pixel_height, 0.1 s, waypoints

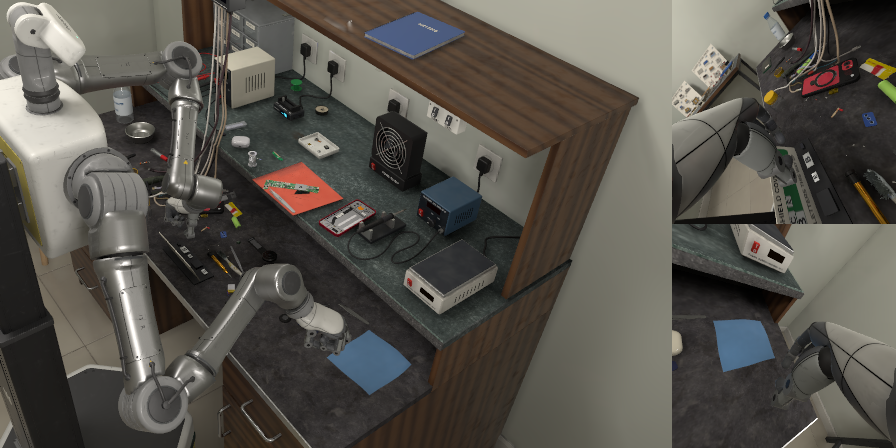R 79 1207 1024, 0 100 0, 100 0 -9, 8, tips 17 33 122, 19 68 124, 7 47 80, -11 44 71. L -316 1256 1454, -11 99 -6, 65 2 -76, 11, tips 17 -32 122, 18 -70 124, 7 -47 80, -11 -43 71. Base. Camera 1341, 5 63 77, 100 -9 0

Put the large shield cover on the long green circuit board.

R324347134500499500501t500499500i500500500m500500500r500500500 L182241044501504501501t500500500i500499501m500500499r500500500 B500500500
